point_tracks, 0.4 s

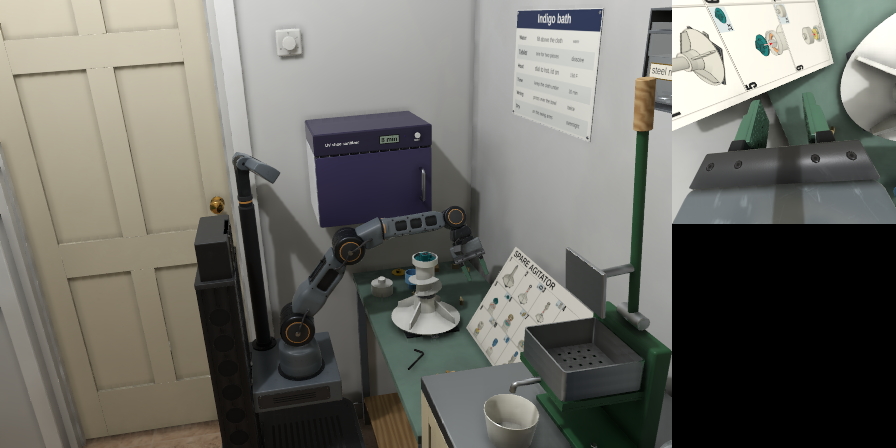R 438 154 1717, 38 92 -7, -89 39 23, 44. Base. Camera 963, -6 -93 -36
0: (460.7, 236.9, 1.726)
1: (485.9, 268.8, 1.710)
2: (466.4, 276.4, 1.725)
base: (0.000, 0.000, 0.000)

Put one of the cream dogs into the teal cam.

0: (460.6, 247.3, 1.813)
1: (477.3, 281.7, 1.805)
2: (458.0, 285.2, 1.807)
